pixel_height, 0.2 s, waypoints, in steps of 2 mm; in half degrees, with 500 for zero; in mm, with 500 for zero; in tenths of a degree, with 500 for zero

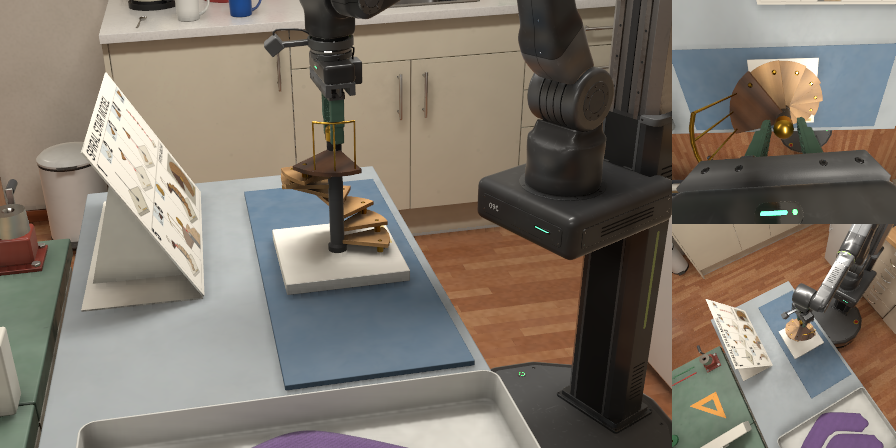R -19 472 1301, 0 100 0, -24 0 97, 37. Base. Camera 1572, -1 44 90, 100 3 0

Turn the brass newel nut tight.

R333130550500478500500 B500500500
